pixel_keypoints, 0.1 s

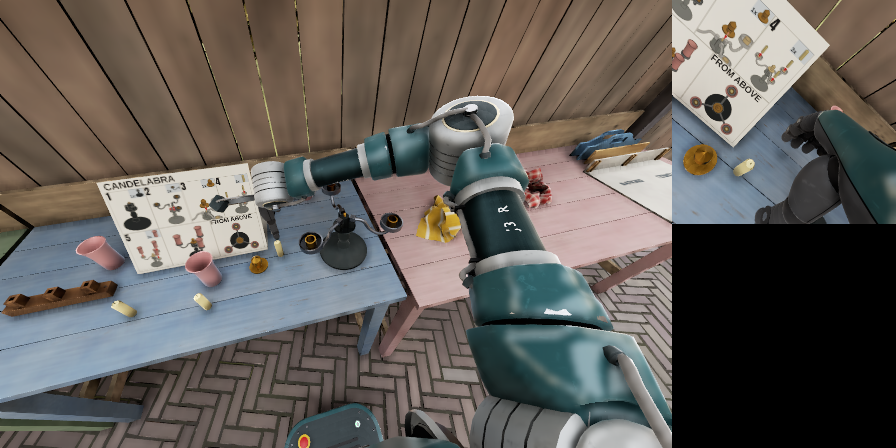R -176 -3 619, -2 69 73, -40 -67 62, 81, tips 15 -1 124, 21 95 126, 4 95 126, -13 95 122, -28 95 107. Base. Camera 660, 0 -68 -74

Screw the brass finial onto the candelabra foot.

R406463539422530537416493533t500500500i500500500m500501500r500500500l500501500 B500500500
